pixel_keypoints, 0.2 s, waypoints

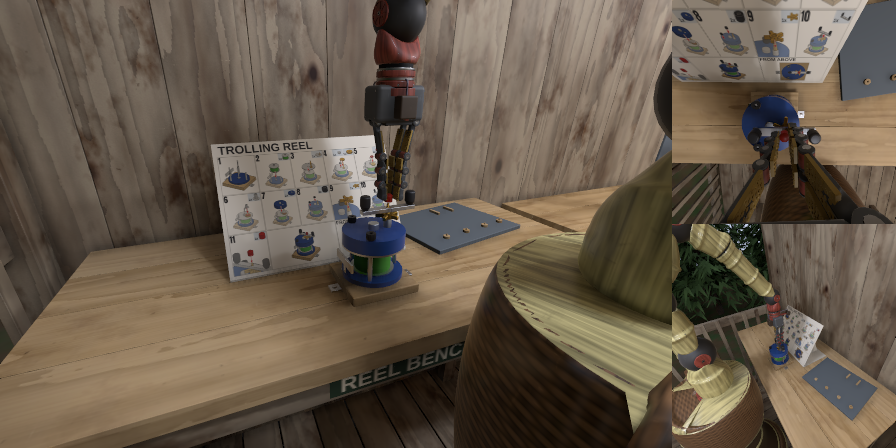R 100 -67 592, 0 93 37, 92 -15 35, 14. Camera 361, -1 -93 -38

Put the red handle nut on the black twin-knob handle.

R555349502545449503557447499
